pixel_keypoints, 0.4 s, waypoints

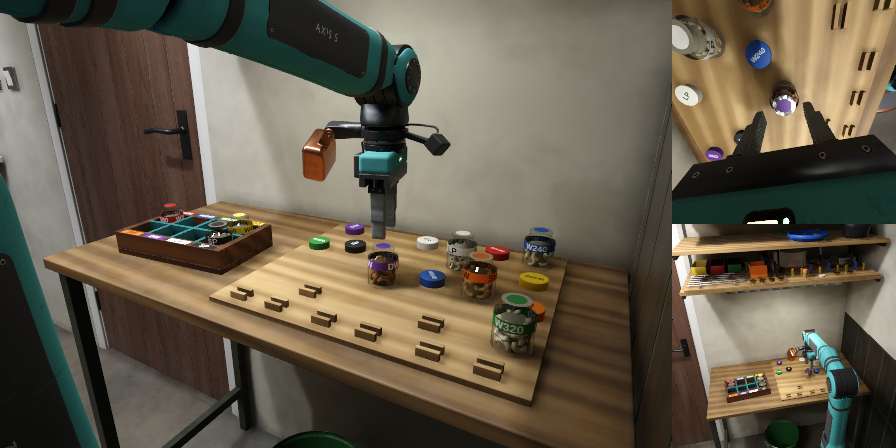R 77 1 689, 3 95 32, -36 30 -88, 52. Camera 331, -2 -95 -31

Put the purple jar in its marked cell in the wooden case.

R546422518
